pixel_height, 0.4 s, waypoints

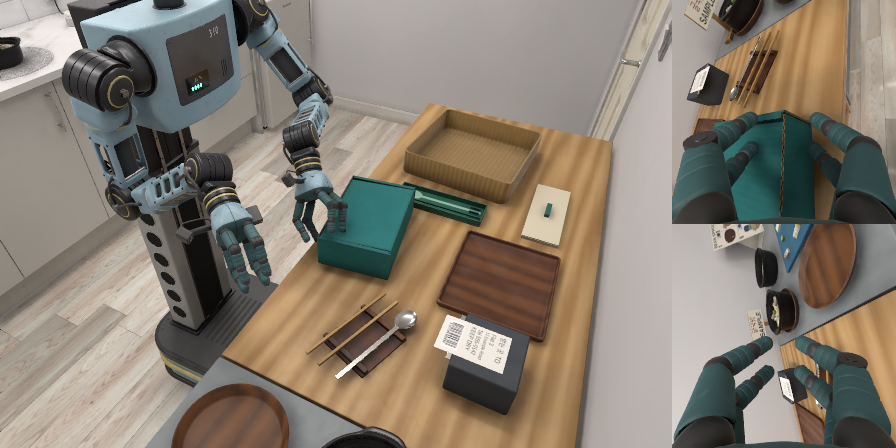R -136 551 516, 44 41 -80, -19 91 36, 22, tips 18 -19 131, 19 19 131, -19 20 131, -19 -19 131. L -30 658 752, 23 62 -75, -77 58 25, 53, tips 19 35 131, 19 -35 131, -19 -37 131, -19 35 131. Base. Camera 730, 0 65 76, 100 0 0

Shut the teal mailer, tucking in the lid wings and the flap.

R254277179500500500500t500500500i500500500m500500500r500499500 L324213114501500501501t500500500i500500500m500508499r500500500 B500500500
